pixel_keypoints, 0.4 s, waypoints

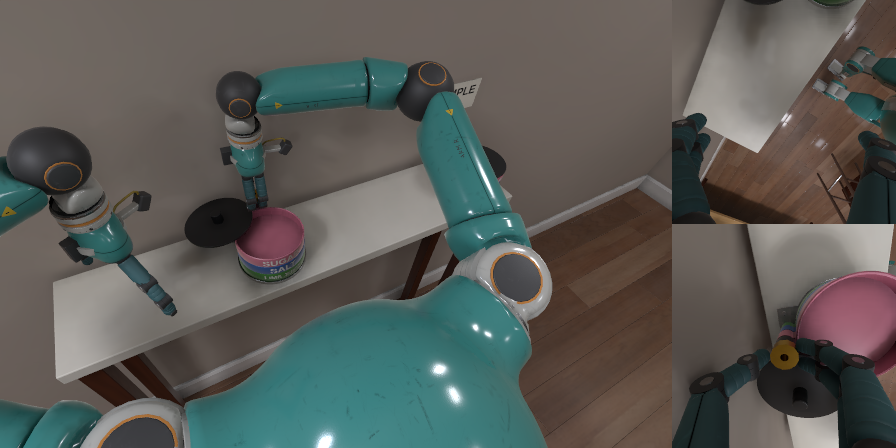R -173 -61 764, -9 61 79, 36 76 -54, 29, tips 0 -24 145, 12 21 145, -12 23 146. L -319 89 566, -6 67 74, 85 43 -32, 126, tips 0 88 137, 12 -87 138, -12 -87 138. Base. Camera 651, 6 -66 -75

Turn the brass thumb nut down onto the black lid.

R414388506404450485428461515t500500500i500501500m500500500 L262509500t500500500i500500500m500500500
